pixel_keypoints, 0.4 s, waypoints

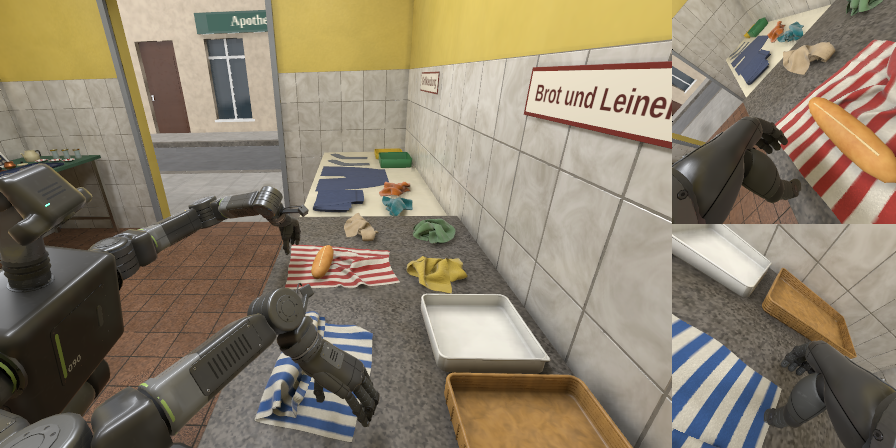R 13 322 603, 3 91 41, 97 7 -22, 68, tips 16 4 125, 21 87 126, 4 88 125, -12 88 121, -27 94 107. L -151 75 1125, 2 92 40, -27 39 -88, 55, tips 15 -12 124, 21 -83 126, 4 -82 125, -13 -83 122, -27 -78 109. Base. Camera 604, -3 -91 -41

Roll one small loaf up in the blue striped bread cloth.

R505690505491758499522768511t499513500i500481500m500480500r500481500l500484502 L459476440457533454466523432t500491500i500512500m500513500r500513500l500507500 B500500500
